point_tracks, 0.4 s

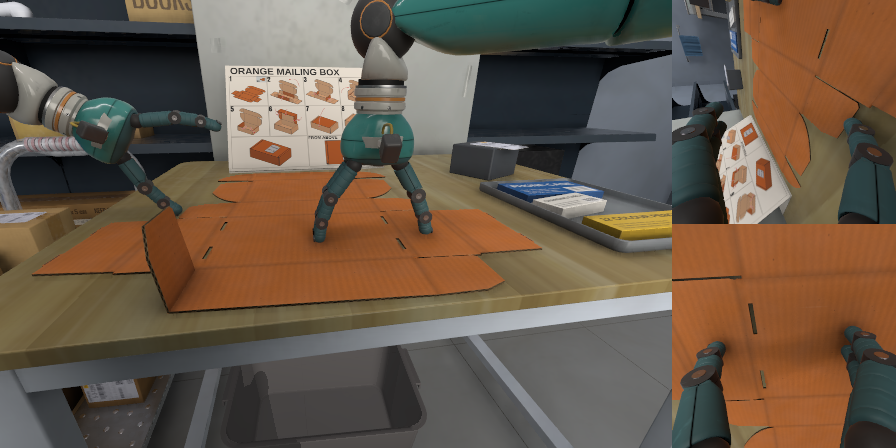R 50 3 421, -1 92 38, -99 4 -11, 126, tips 0 -76 146, 12 74 146, -12 74 147. L -229 -92 489, 80 35 48, -48 86 16, 126, tips 0 77 144, 12 -74 147, -12 -74 147. Base. Head -6 22. Camera 176, 0 -93 -37
0: (376.8, 135.0, 0.375)
1: (423.0, 223.5, 0.429)
2: (318.4, 227.5, 0.414)
3: (0.000, -0.076, 0.146)
4: (0.012, 0.074, 0.146)
5: (-0.012, 0.074, 0.147)
10: (102.9, 127.3, 0.431)
11: (173.0, 205.3, 0.501)
12: (209.8, 123.0, 0.477)
13: (0.000, 0.077, 0.144)
14: (0.012, -0.074, 0.147)
15: (-0.012, -0.074, 0.147)
base: (0.000, 0.000, 0.000)
head: (-0.104, 0.383)

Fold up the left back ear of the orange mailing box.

0: (376.7, 146.5, 0.380)
1: (420.3, 232.7, 0.432)
2: (322.9, 237.3, 0.418)
3: (0.000, -0.069, 0.148)
4: (0.012, 0.069, 0.148)
5: (-0.012, 0.071, 0.148)
10: (116.4, 127.2, 0.433)
11: (184.6, 204.1, 0.503)
12: (221.1, 123.6, 0.479)
13: (0.000, 0.076, 0.145)
